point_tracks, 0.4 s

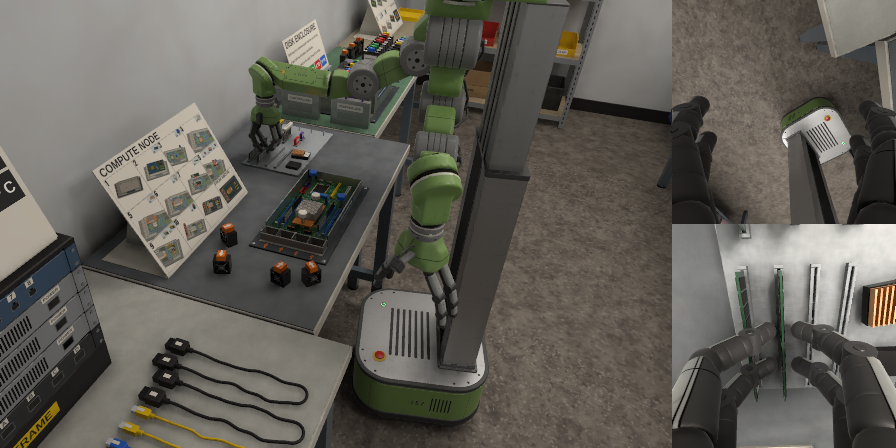R -231 -259 1768, -4 82 58, 94 23 -26, 12, tips 19 -14 146, 18 14 147, -18 14 147, -18 -14 147. L 148 136 1002, -4 81 58, -73 -42 53, 126, tips 18 74 147, 18 -74 147, -18 -74 147, -18 74 147. Base. Camera 863, 4 -81 -58
0: (264.6, 111.8, 1.699)
1: (261.5, 144.5, 1.772)
2: (270.2, 146.4, 1.764)
3: (0.019, -0.014, 0.146)
4: (0.018, 0.014, 0.147)
5: (-0.018, 0.014, 0.147)
6: (-0.018, -0.014, 0.147)
10: (422.1, 244.8, 0.932)
11: (383.0, 276.5, 1.041)
12: (445.9, 314.8, 0.963)
13: (0.018, 0.074, 0.147)
14: (0.018, -0.074, 0.147)
15: (-0.018, -0.074, 0.147)
16: (-0.018, 0.074, 0.147)
base: (0.000, 0.000, 0.000)

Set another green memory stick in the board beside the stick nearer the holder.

0: (264.5, 111.8, 1.699)
1: (263.1, 144.9, 1.771)
2: (268.5, 146.1, 1.766)
3: (0.019, -0.008, 0.146)
4: (0.018, 0.006, 0.146)
5: (-0.018, 0.007, 0.147)
6: (-0.018, -0.007, 0.147)
10: (422.0, 244.7, 0.933)
11: (383.0, 276.4, 1.041)
12: (445.8, 314.7, 0.963)
